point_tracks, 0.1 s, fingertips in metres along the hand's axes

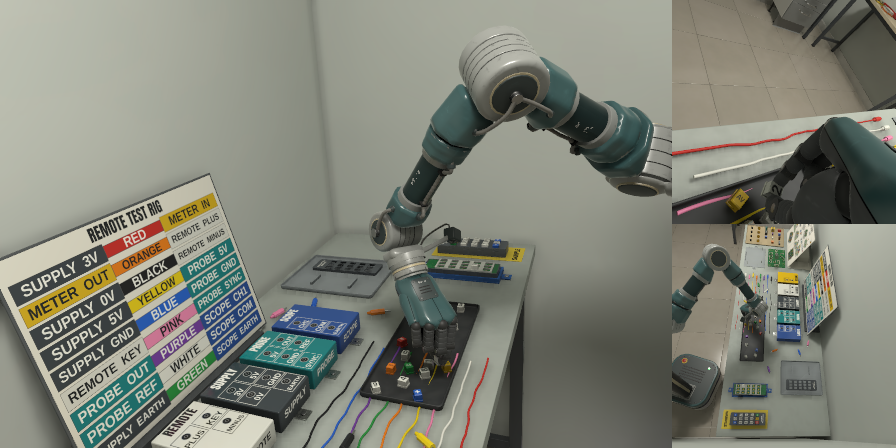R 171 219 905, 10 94 33, 34 28 -90, 1, tips 15 34 124, 16 56 125, 7 44 67, -10 40 59, -21 40 53. Base. Camera 561, -10 -94 -32
0: (434.9, 289.2, 0.866)
1: (434.3, 350.8, 0.914)
2: (440.9, 357.1, 0.895)
3 thumb: (0.015, 0.034, 0.124)
4 index: (0.016, 0.056, 0.125)
5 middle: (0.007, 0.044, 0.067)
6 ring: (-0.010, 0.040, 0.059)
7 little: (-0.021, 0.040, 0.053)
base: (0.000, 0.000, 0.000)

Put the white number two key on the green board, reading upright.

0: (436.1, 266.2, 0.913)
1: (435.8, 325.8, 0.962)
2: (444.7, 329.6, 0.947)
3 thumb: (0.017, 0.046, 0.120)
4 index: (0.018, 0.045, 0.121)
5 middle: (0.007, 0.044, 0.065)
6 ring: (-0.010, 0.041, 0.057)
7 little: (-0.021, 0.040, 0.052)
